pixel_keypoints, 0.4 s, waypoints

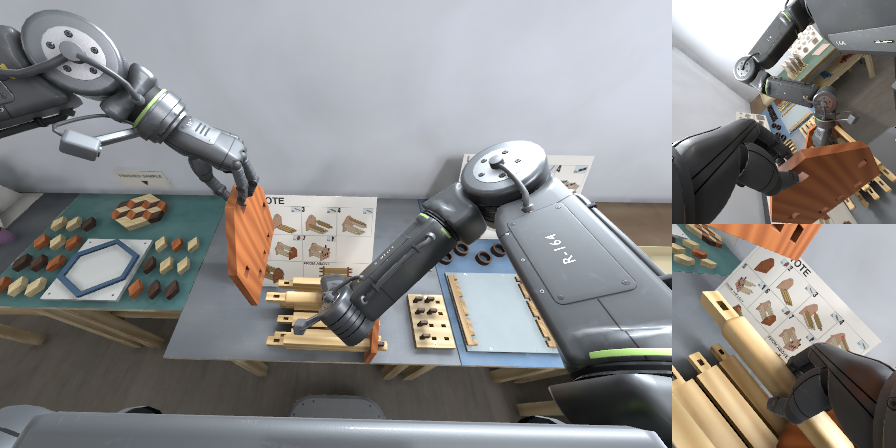R -16 183 577, -3 64 77, -16 -76 63, 11, tips 14 23 104, 20 49 105, 5 45 103, -9 38 48, -18 32 45. L -154 -43 373, 1 63 78, -100 0 2, 9, tips 12 -27 105, 19 -48 106, 5 -48 106, -8 -34 49, -17 -32 45. Base. Camera 737, 0 -63 -78

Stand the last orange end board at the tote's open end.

R494580501493621507492608495t501532487i498487495m499492495r500499500l500500500 L329441570366524552378524551t502478491i499511496m500510495r500500500l500500500 B500500500
